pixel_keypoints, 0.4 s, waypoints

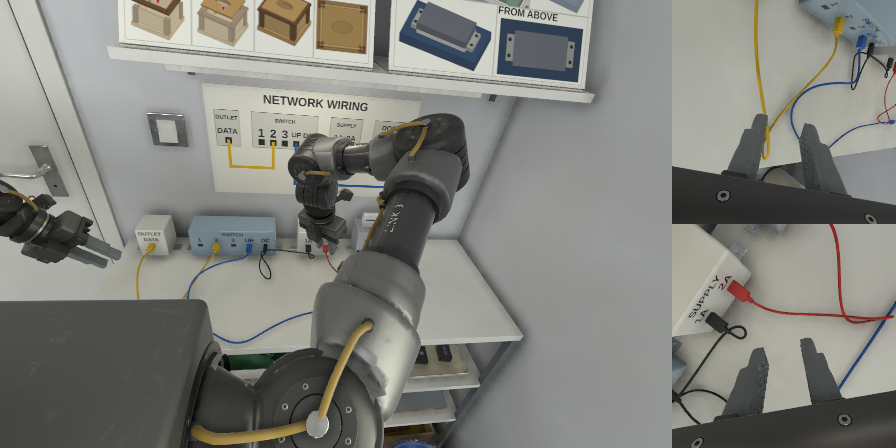R -26 59 829, 7 63 77, 84 39 -39, 31. L -488 73 671, 43 50 75, 87 -45 -20, 31. Base. Camera 654, 11 -81 -57

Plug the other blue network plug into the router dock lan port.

R547503490542544487554562469 L209509500
